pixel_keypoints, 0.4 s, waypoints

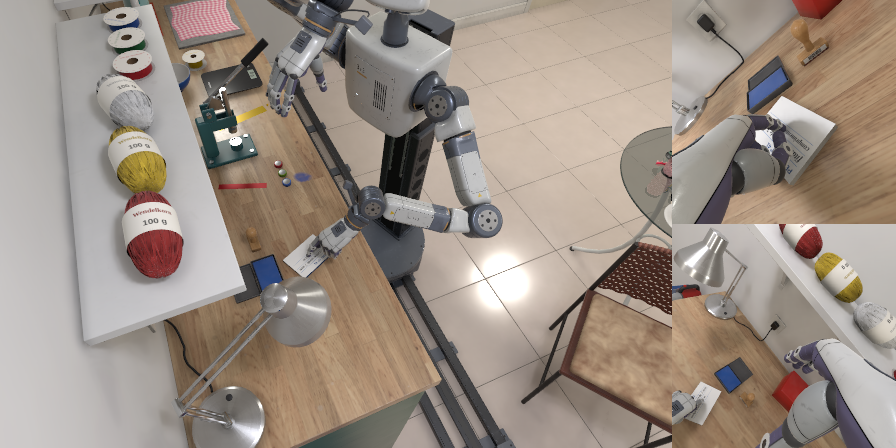R -70 -271 959, -1 60 80, -72 55 -42, 96, tips 15 -12 123, 21 106 124, 4 106 125, -13 107 122, -28 104 102. L -18 81 1324, -7 60 80, 90 -31 31, 0, tips 32 -78 94, 29 -110 121, 6 -40 64, -10 -38 59, -22 -37 54. Base. Camera 1135, 0 -58 -81

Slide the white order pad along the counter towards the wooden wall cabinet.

R464237500486295500446331500 L508534469509566471504573469t501500500i499502501m500500500r500500500l500500501 B500500500
